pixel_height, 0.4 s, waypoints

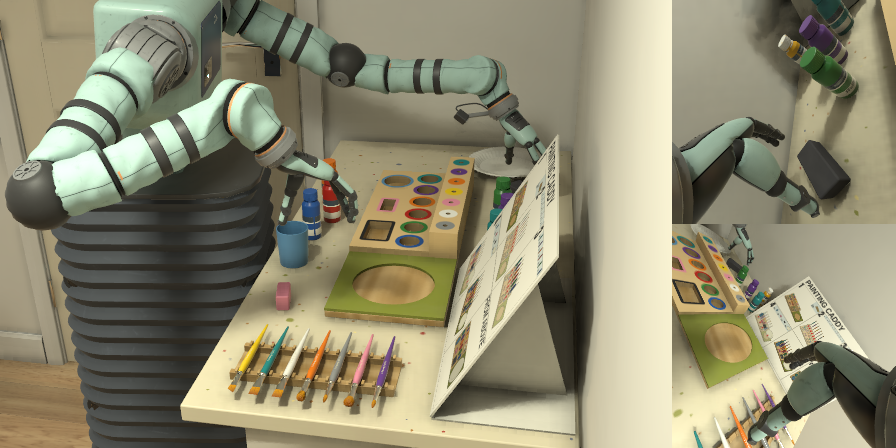R -49 569 1194, 0 100 0, 99 0 13, 81, tips 13 -10 103, 18 89 104, 3 90 105. L 361 705 1683, 20 97 16, -61 0 79, 81, tips 13 8 104, 18 -87 105, 3 -87 105. Base. Camera 780, -2 44 90, 100 3 0

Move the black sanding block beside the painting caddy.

R315215212500500500500t500500500i500500500 L525182041502503498500t500500500i500500500m500500500 B500500500
